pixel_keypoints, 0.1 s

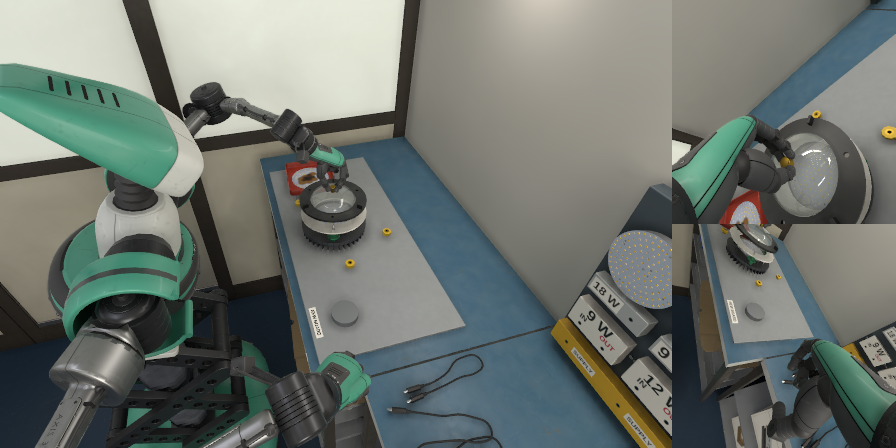R -3 290 651, 2 74 67, 50 -59 64, 30, tips 16 16 107, 16 78 107, 6 43 74, -10 40 66, -21 39 60. L -10 -103 1071, 2 72 69, -97 19 -17, 7, tips 15 -36 125, 24 -56 125, 6 -61 126, -10 -43 56, -22 -41 51. Base. Camera 1605, -1 -74 -67

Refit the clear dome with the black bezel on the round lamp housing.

R495702499488778497505735502t500499501i500501500m500500500l500500500 L494387499491443500499442499t501481493i498508497m499512495r500500500l500500500 B500500500
